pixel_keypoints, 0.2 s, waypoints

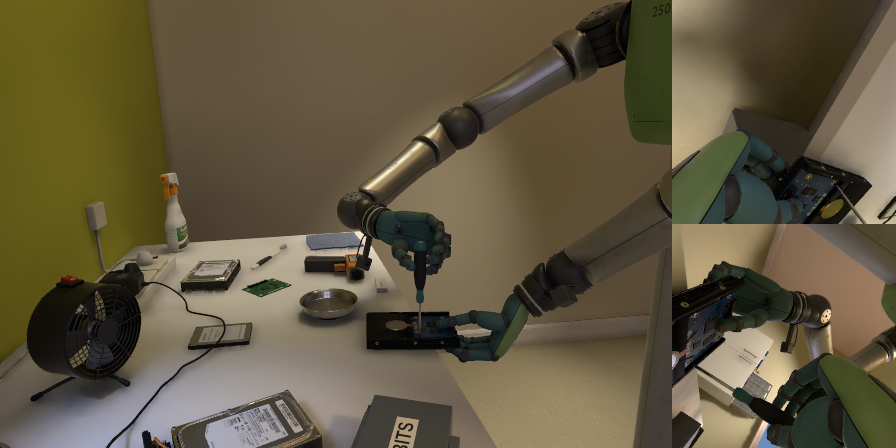R 133 64 719, -5 37 -93, 100 3 -4, 13, tips 14 30 126, 21 58 124, 4 58 124, -12 66 122, -27 70 109. L 182 184 770, -95 3 30, -5 -100 -6, 10, tips 16 -30 126, 22 -57 124, 4 -54 121, -12 -53 120, -28 -62 109. Camera 373, -4 -97 -24

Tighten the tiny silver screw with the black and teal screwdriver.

R580519501578564502590565501t503529490i499487495m501489494r500500501l500500500 L684669500607656501607673500t500478494i499509496m501504498r500500500l500499500
